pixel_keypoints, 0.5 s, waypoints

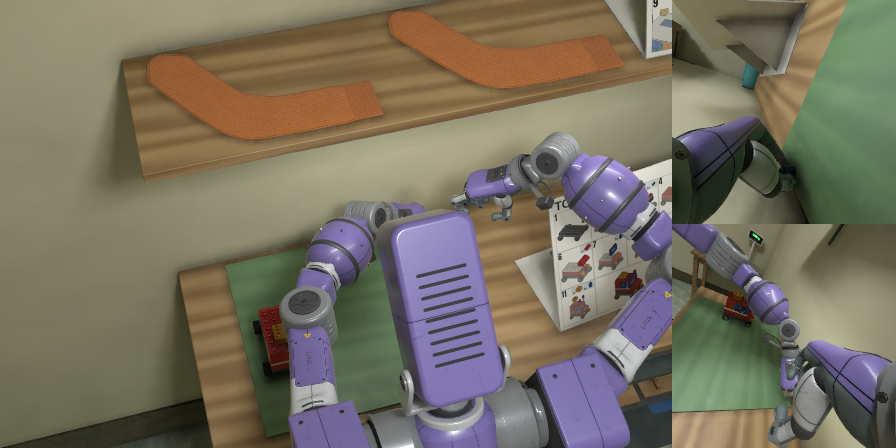R 280 -13 1685, 0 59 81, -97 -19 14, 25, tips 16 19 106, 16 74 108, 6 43 74, -10 40 66. L 151 6 1925, -6 8 100, -99 10 -7, 3, tips 15 -34 124, 16 -60 125, 7 -44 68, -10 -40 59. Base. Camera 2361, 0 -59 -81

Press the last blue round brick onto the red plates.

R650430500654492500629485500t501500500i500500500m500501499r500500500 L579519474560528474568525475t501494498i501506498m500499496r500499499
